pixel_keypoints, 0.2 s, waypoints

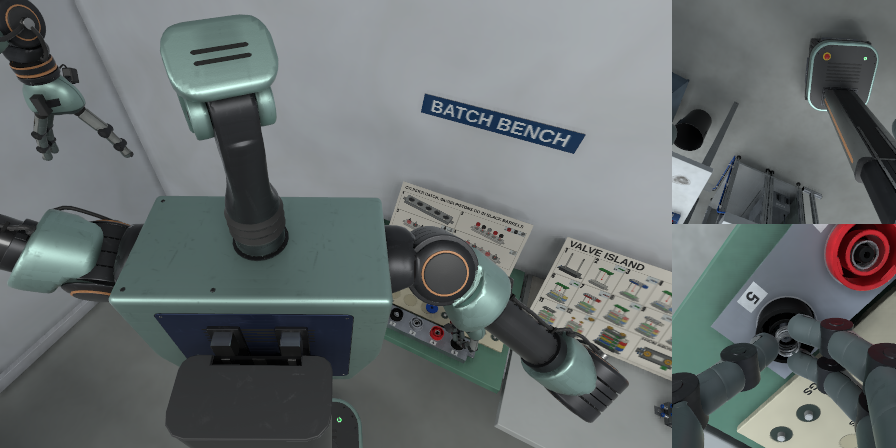R 371 343 1072, -1 65 76, -29 -73 62, 5, tips 0 -12 145, 12 11 147, -12 9 147. L -485 -143 704, -1 67 75, 100 1 0, 126, tips 0 75 145, 12 -74 147, -12 -74 147. Base. Camera 1882, 1 -66 -75

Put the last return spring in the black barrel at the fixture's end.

R635644500626678498620663503t500499500i500502500m500502500 L216303500 B500500500
